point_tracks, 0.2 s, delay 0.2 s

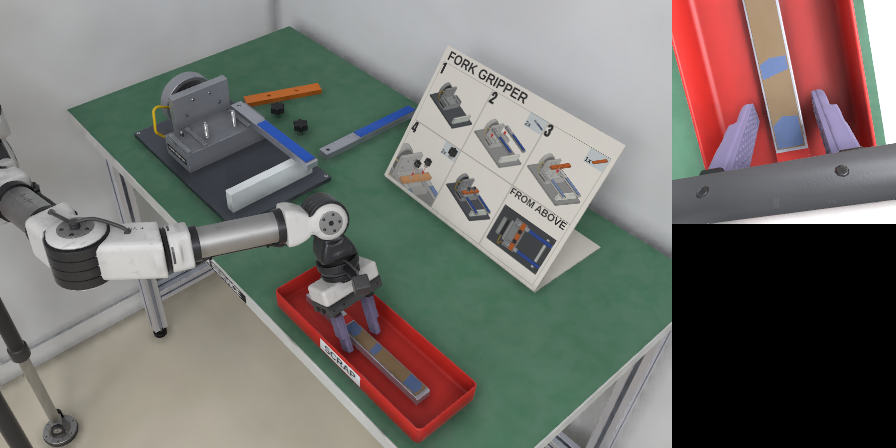R 41 186 1182, 27 88 38, -77 43 -47, 50. Base. Camera 949, 0 -73 -68
0: (340.4, 272.6, 1.136)
1: (374.6, 323.6, 1.198)
2: (343.4, 344.7, 1.165)
base: (0.000, 0.000, 0.000)

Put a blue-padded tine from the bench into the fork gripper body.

0: (337.4, 244.6, 1.119)
1: (374.8, 290.8, 1.190)
2: (347.1, 315.9, 1.156)
